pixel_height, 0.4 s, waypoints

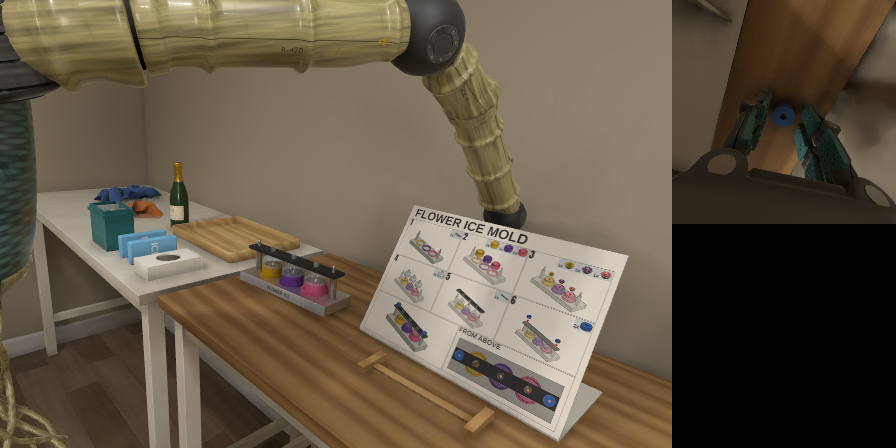R 381 420 913, 0 100 1, 65 -1 76, 42. Base. Camera 451, 1 25 97, 100 -6 0

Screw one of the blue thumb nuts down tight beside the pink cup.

R488313024500500500500 B500500500
